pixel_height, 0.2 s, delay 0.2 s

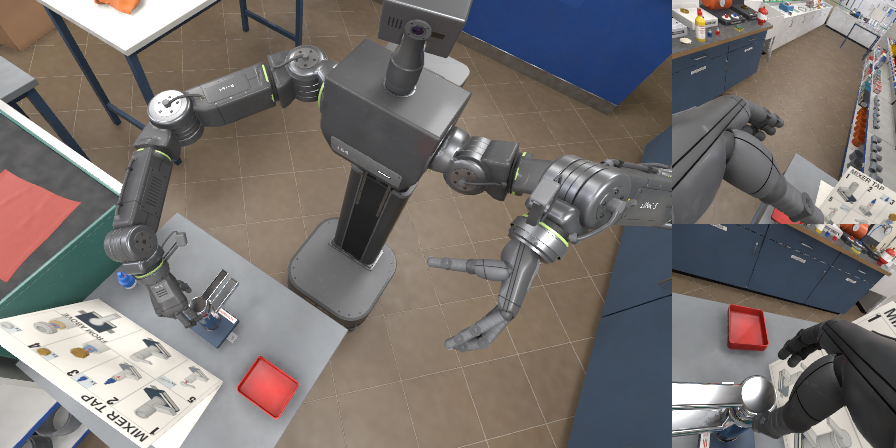R -234 837 227, 19 98 9, 41 0 -91, 58, tips 13 4 105, 20 75 105, 5 75 105, -8 34 55, -18 33 50. L 180 420 126, -84 54 -4, -18 -21 96, 81, tips 13 10 103, 18 -89 104, 3 -89 105, -11 -90 102, -24 -88 86. Base. Camera 1049, 10 88 47, 99 -11 0

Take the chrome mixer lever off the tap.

R196305181500502500501t500500500i500500500m500500500r500500500l501500500 L443300628500500500500 B500500500
